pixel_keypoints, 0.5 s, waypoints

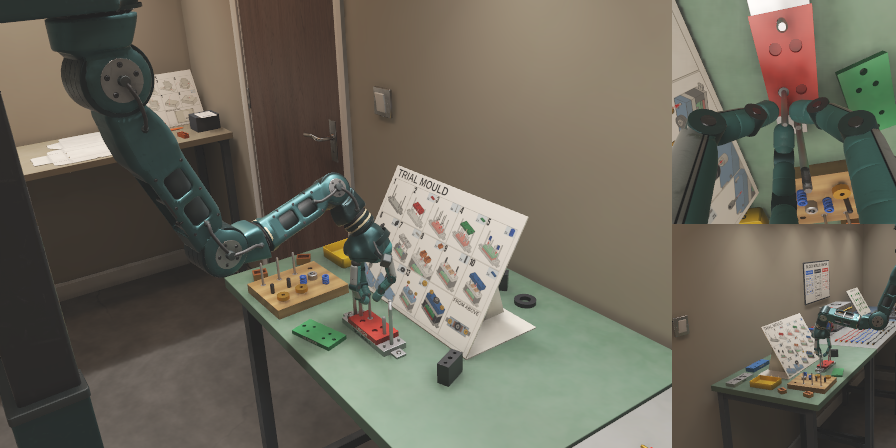R 70 149 1322, 5 92 39, -99 -1 16, 11, tips 0 -14 152, 12 7 152, -12 7 152. Base. Camera 746, -7 -92 -39

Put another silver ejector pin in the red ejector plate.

R525492490536571490519570491t500498500i502501500m498502500
